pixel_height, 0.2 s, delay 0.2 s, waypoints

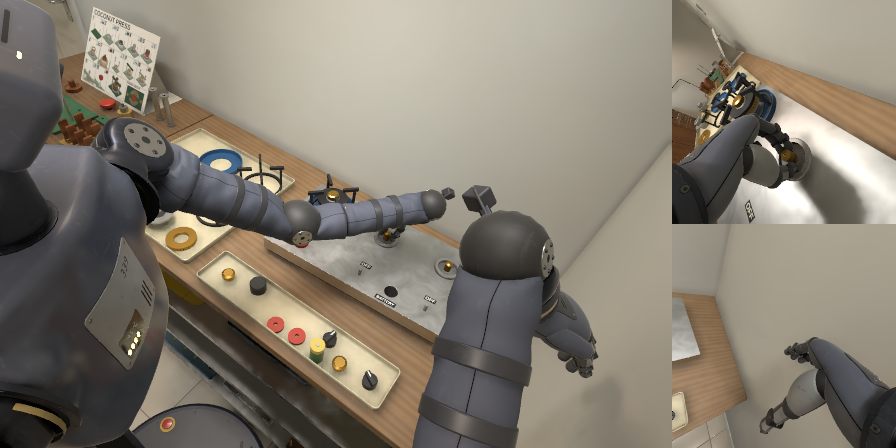R 271 439 243, 0 100 0, 100 0 6, 96, tips 15 -12 123, 21 106 124, 4 106 125, -13 107 122, -28 104 102. L 217 786 760, 1 100 0, 63 0 -78, 19, tips 15 -30 125, 24 -64 126, 6 -63 125, -10 -40 66, -21 -39 59. Base. Camera 871, 6 71 70, 100 -9 0

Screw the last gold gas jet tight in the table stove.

R518344433 L387232086500509500481t500493499i499506500m500505500r500500500l500499500 B500500500
